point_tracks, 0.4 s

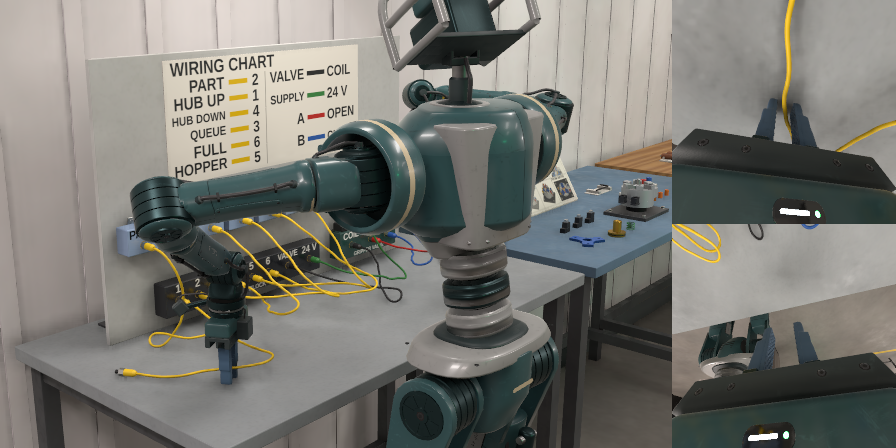R 221 -79 2007, 20 98 8, 67 -19 71, 28. L -198 279 1695, 1 97 26, 22 -25 94, 20. Base. Camera 723, -1 -97 -26
0: (425.2, 133.4, 1.998)
1: (429.2, 189.0, 1.990)
2: (442.1, 185.4, 2.024)
10: (225.6, 312.5, 1.664)
11: (231.7, 369.0, 1.714)
12: (224.5, 377.8, 1.676)
base: (0.000, 0.000, 0.000)

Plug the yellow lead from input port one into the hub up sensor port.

0: (425.2, 133.5, 1.998)
1: (429.2, 189.1, 1.990)
2: (442.1, 185.5, 2.024)
10: (224.8, 301.7, 1.658)
11: (231.5, 358.0, 1.711)
12: (223.2, 367.9, 1.667)
